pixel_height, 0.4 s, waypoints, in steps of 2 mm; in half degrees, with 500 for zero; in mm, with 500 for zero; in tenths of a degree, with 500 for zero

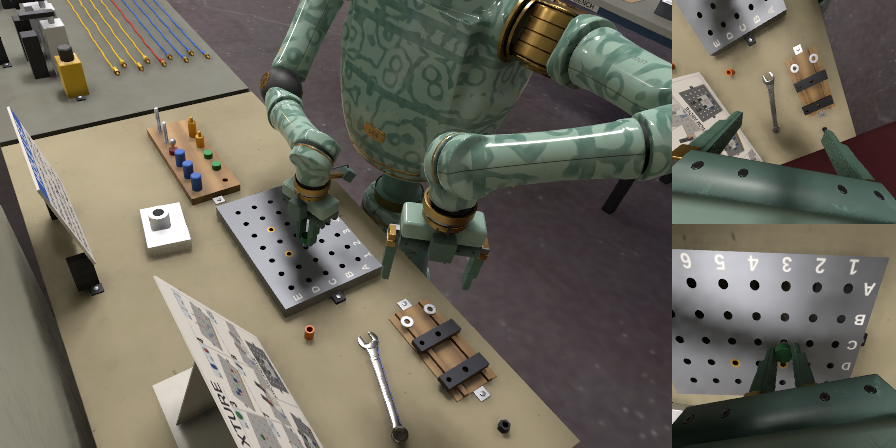R 15 757 743, -1 100 -1, 74 1 -67, 20. L 194 575 500, 1 100 0, 99 -1 -10, 110. Base. Camera 1681, 7 69 72, 99 -10 0

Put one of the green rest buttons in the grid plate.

R306236459500500500489 L425274553 B500500500
